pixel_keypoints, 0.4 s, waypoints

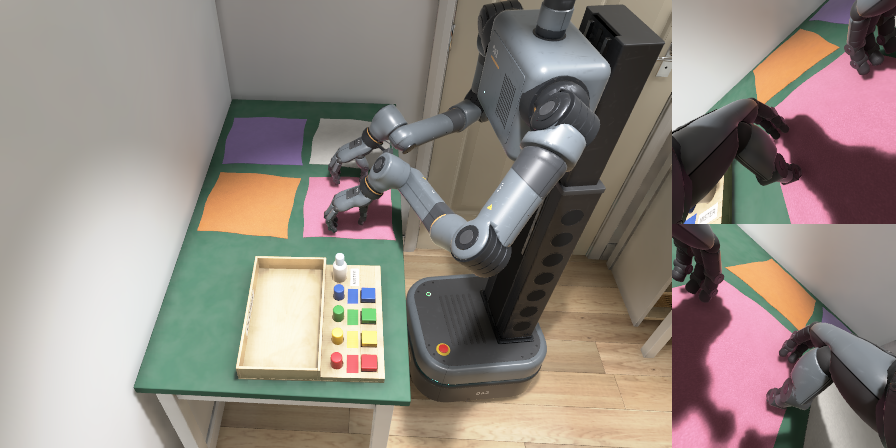R 41 -134 1545, 0 70 71, -100 -3 3, 54, tips 17 11 123, 27 82 124, 6 82 124, -16 82 121. L 33 -9 1428, 2 70 72, 100 1 -4, 54, tips 17 -12 124, 27 -82 125, 6 -82 124, -16 -82 121. Base. Camera 1051, 0 -69 -72

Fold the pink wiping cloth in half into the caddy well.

R513388507527436506499435507t500500500i500500500m500500500r500501500 L511450507523498506499497506t500500500i500500500m500500500r500500500 B500500500
